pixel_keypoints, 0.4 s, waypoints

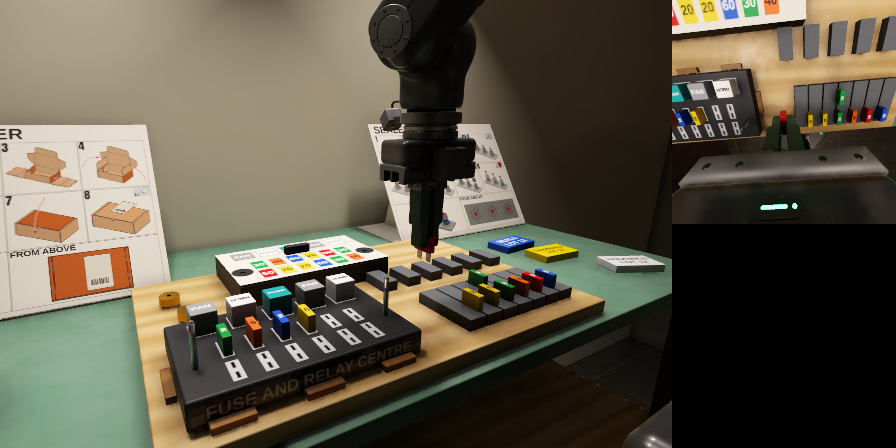R 112 16 503, 1 97 25, 87 -13 47, 8. Camera 270, 0 -97 -25

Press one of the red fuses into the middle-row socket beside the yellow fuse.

R509389373501553382516548377
